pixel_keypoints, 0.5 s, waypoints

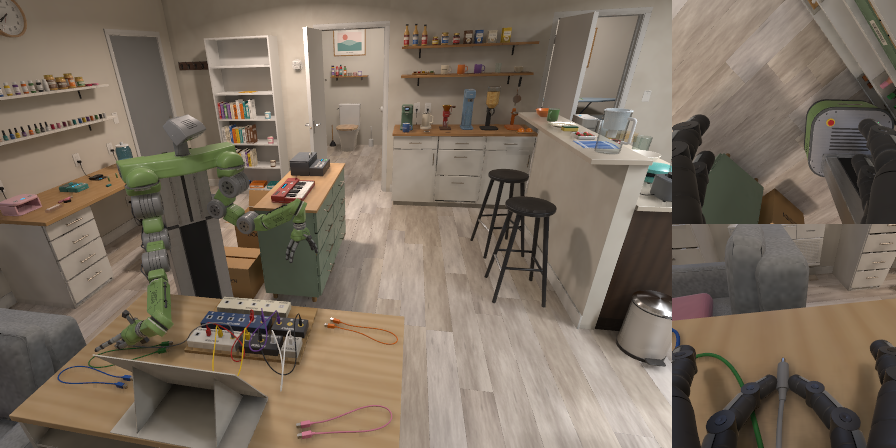R -829 435 1415, -82 34 46, 31 -41 86, 126, tips 18 -84 142, 18 82 143, -18 11 148, -18 -14 149. L -170 151 1856, 3 90 43, -80 28 -53, 126, tips 18 74 147, 18 -74 147, -18 -74 147, -18 74 147. Base. Camera 1775, -4 -90 -43

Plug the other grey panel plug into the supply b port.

R301656499268686499299647499t500501500i500500500m500496498r500506498 L464512500
